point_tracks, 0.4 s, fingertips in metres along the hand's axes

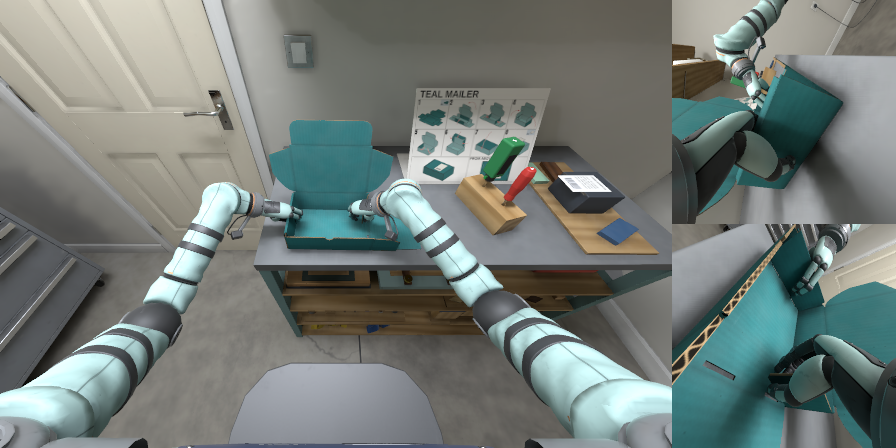R 76 -16 687, 10 33 94, -93 -30 20, 16, tips 12 25 104, 18 53 105, 4 54 105. L -132 -10 673, 20 29 93, -97 15 17, 7, tips 10 -32 101, 14 -51 104, 4 -53 104. Base. Head 0 46. Camera 544, 0 -63 -78
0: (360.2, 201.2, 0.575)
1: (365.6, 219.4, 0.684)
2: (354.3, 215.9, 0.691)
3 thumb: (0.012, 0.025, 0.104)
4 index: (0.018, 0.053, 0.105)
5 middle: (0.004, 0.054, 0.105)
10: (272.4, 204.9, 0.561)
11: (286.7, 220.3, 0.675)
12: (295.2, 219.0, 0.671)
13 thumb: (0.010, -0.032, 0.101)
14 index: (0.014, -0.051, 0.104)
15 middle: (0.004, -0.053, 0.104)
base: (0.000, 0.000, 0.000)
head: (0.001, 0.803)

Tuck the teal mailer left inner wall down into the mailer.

0: (360.3, 201.3, 0.574)
1: (365.6, 219.5, 0.683)
2: (354.4, 216.0, 0.691)
5 middle: (0.004, 0.053, 0.105)
10: (272.2, 204.5, 0.560)
11: (287.7, 219.8, 0.674)
12: (294.0, 218.8, 0.670)
13 thumb: (0.015, -0.047, 0.096)
14 index: (0.018, -0.039, 0.100)
15 middle: (0.004, -0.047, 0.102)
head: (0.003, 0.803)
